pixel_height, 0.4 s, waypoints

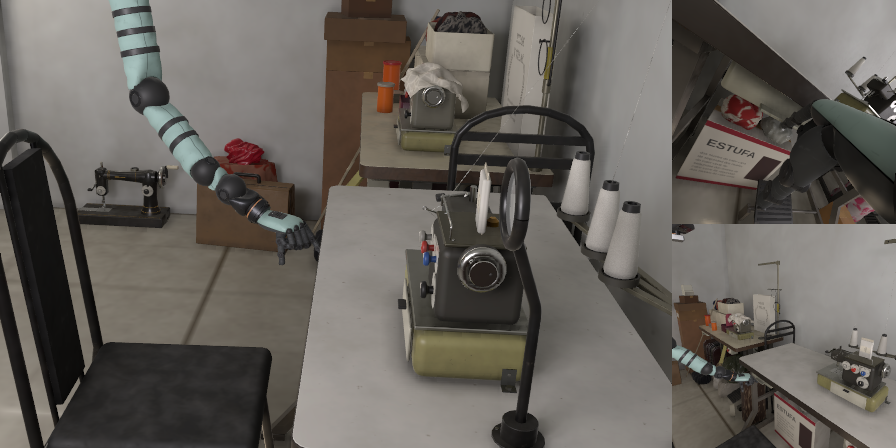R -57 751 1755, 35 93 -13, 87 -38 -33, 67, tips 15 -10 124, 25 101 126, 5 43 74, -11 40 66, -27 38 59. Base. Camera 742, 1 35 94, 100 -4 0

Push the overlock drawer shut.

R293252000500499500505t500500500i502515493m500501500r500500500l500500500 B500500500
